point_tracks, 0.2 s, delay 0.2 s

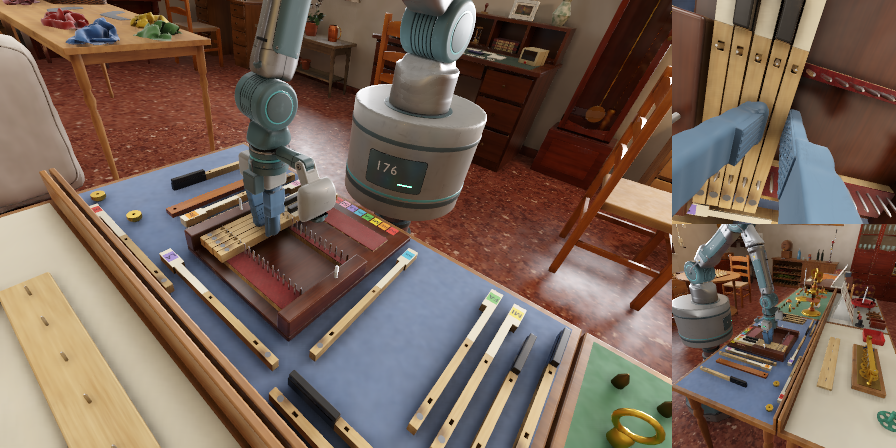R -130 7 674, -8 80 59, 75 44 -50, 16. Base. Camera 1196, 10 -79 -60
0: (268.0, 172.8, 0.604)
1: (264.3, 222.4, 0.683)
2: (276.0, 230.4, 0.665)
base: (0.000, 0.000, 0.000)

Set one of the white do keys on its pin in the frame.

0: (267.6, 158.7, 0.587)
1: (263.8, 211.2, 0.667)
2: (276.1, 219.2, 0.649)
